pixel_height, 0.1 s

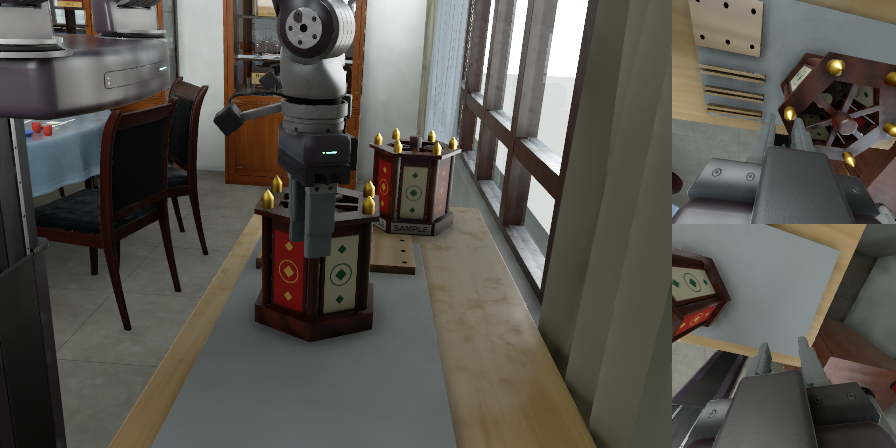R -18 240 647, 0 100 1, 37 0 -93, 40. L -15 240 1003, 0 100 -1, -7 -1 -100, 26. Base. Camera 471, 1 32 95, 100 -4 0

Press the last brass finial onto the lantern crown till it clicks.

R309237231 L322154240501508501500 B500500500
